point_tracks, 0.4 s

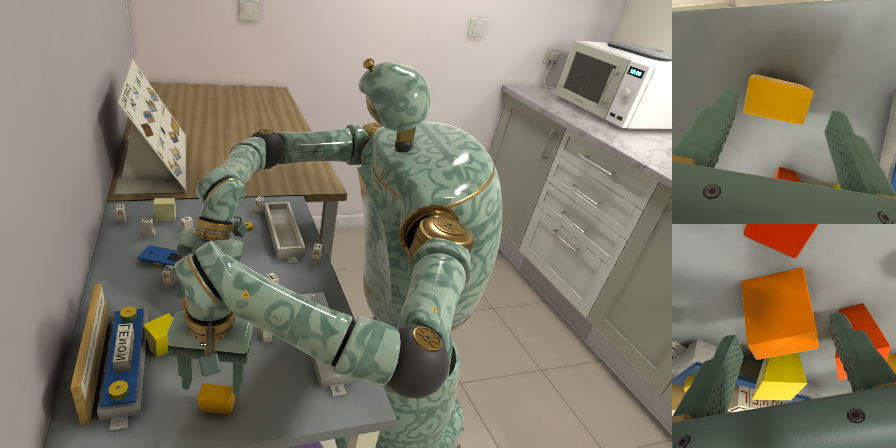R -262 140 921, -22 97 11, 96 23 -16, 66. L -192 244 734, -12 84 52, -99 -12 -4, 66. Base. Camera 689, 11 -84 -53
0: (211.6, 235.4, 0.907)
1: (180.0, 289.4, 0.928)
2: (220.4, 300.9, 0.914)
10: (210.0, 324.1, 0.671)
11: (183.2, 378.0, 0.732)
12: (239.1, 383.6, 0.736)
base: (0.000, 0.000, 0.000)

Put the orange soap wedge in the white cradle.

0: (210.9, 243.9, 0.911)
1: (182.9, 298.5, 0.930)
2: (214.8, 308.1, 0.918)
10: (209.9, 324.2, 0.671)
11: (183.2, 378.1, 0.732)
12: (239.0, 383.7, 0.736)
